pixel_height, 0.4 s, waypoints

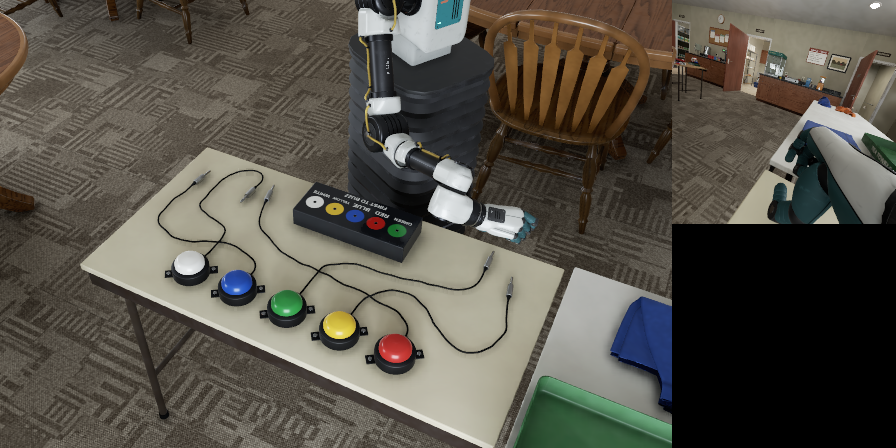R 438 1184 1239, 48 83 29, 86 -39 -34, 18, tips 17 24 106, 17 70 108, 6 44 75, -10 40 66, -22 39 60. Base. Camera 1315, 0 68 73, 100 0 0

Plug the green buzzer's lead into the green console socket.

R498227126536503533500t501500500i500499500m500500500r500500500l500500500 B500500500
